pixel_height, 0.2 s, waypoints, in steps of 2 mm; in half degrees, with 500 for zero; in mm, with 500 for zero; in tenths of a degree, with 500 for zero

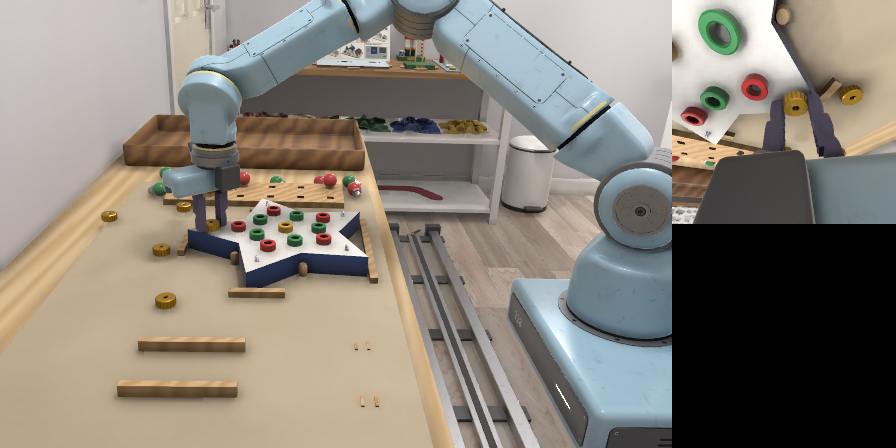R -170 359 873, 0 100 0, -75 0 -66, 23. Base. Camera 1181, 1 38 92, 100 -3 0

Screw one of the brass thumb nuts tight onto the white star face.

R217218411500541500477 B500500500
